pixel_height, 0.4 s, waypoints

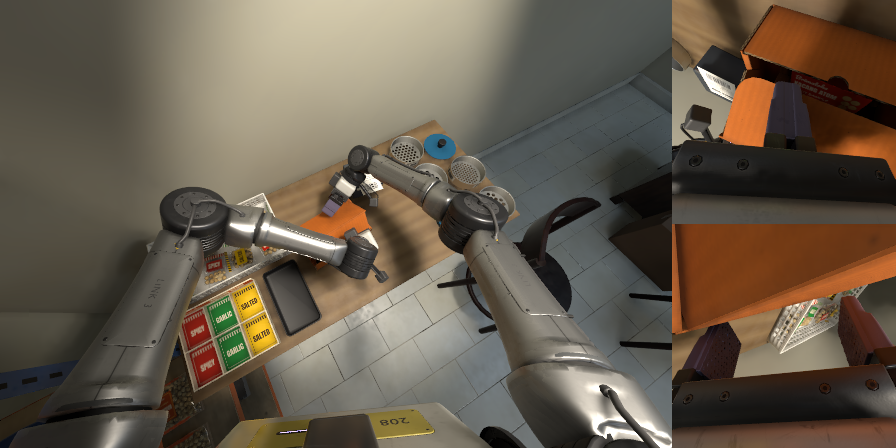R -13 678 335, -54 71 -45, -18 -63 -76, 91. L 64 662 210, 9 85 52, -87 32 -38, 0. Base. Head -5 69. Camera 796, 0 93 37, 100 0 0

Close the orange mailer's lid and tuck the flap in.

R332204116505493504499 L354236121472497492500 B500500500
